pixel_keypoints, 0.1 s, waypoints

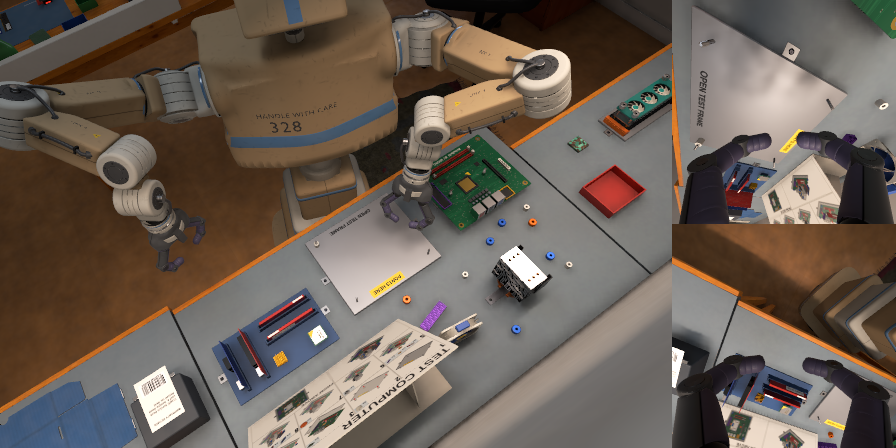R -324 63 987, 8 46 88, 53 -77 36, 38, tips 0 -28 130, 0 27 130. L 164 2 1087, -8 71 70, 89 36 -27, 25, tips 0 21 130, 0 -21 131. Base. Camera 1866, -8 -47 -88

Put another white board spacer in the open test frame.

R332504500345558499364523501t500500500i500500500 L606438501610493508589490504t500500501i500499500 B501500499
